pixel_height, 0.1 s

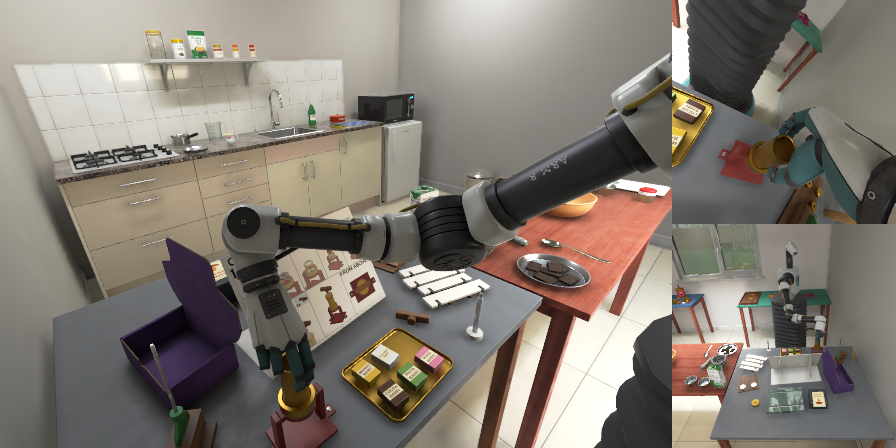R -90 425 389, -1 100 0, 50 0 -87, 54, tips 15 12 125, 24 81 125, 6 81 126, -10 41 66, -21 39 59. Base. Camera 594, -2 41 91, 100 5 0

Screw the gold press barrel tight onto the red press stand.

R291364169500500500494t500505500i500495500m500494500r500500500l500500500 B500500500
